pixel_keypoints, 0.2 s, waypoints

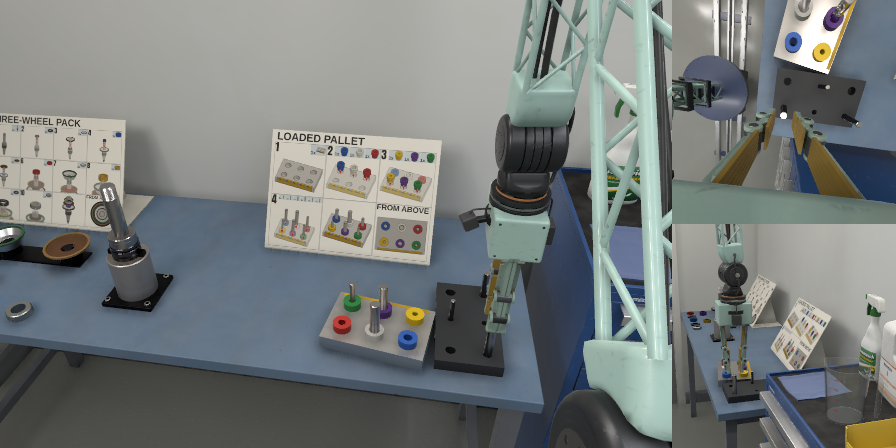R 291 161 961, 2 83 56, 17 -56 81, 34. Base. Camera 816, -2 -83 -56

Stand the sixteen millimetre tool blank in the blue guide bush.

R666565511658656510656625510 B500500500
